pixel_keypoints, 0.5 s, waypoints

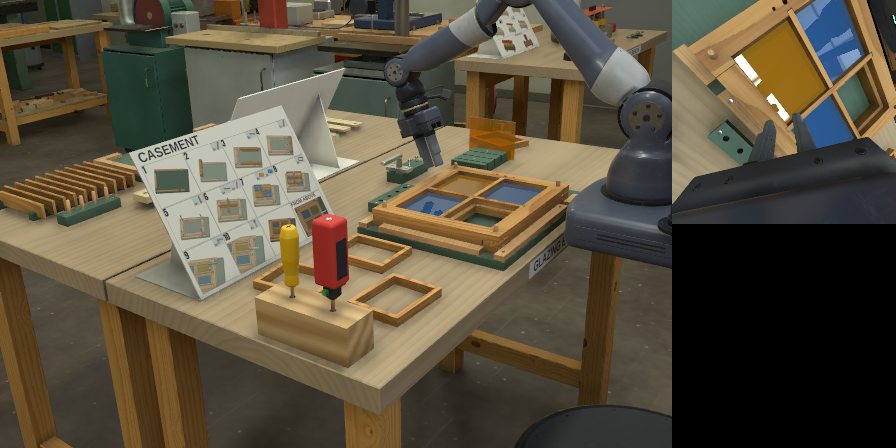R 227 -146 1752, 33 93 12, 48 -6 -87, 26. Base. Camera 642, -4 -93 -38

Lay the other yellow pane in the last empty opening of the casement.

R614298567621367574624370573 B500500500
